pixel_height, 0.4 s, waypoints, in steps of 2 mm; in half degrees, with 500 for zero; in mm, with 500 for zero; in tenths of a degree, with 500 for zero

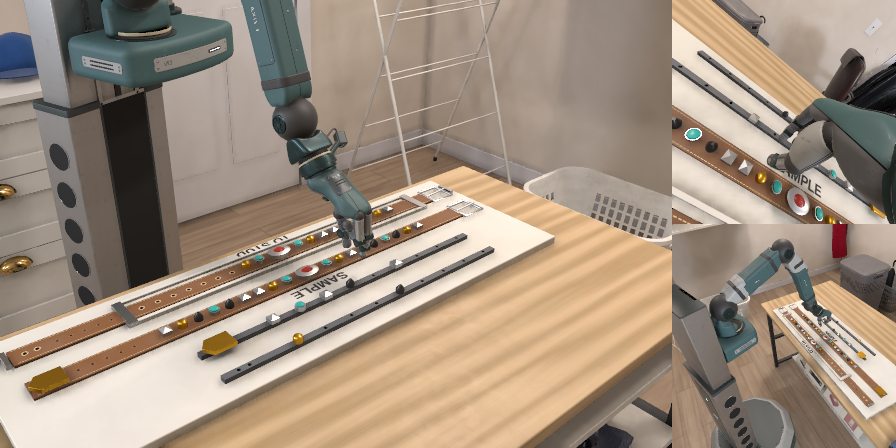R 33 596 1040, 9 99 6, 62 -1 -79, 13, tips 15 27 125, 15 67 126, 6 43 74. Base. Camera 1382, 0 47 88, 100 0 0

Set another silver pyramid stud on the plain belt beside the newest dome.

R392247390502498496500t500499500i500500500m500500500 B500500500
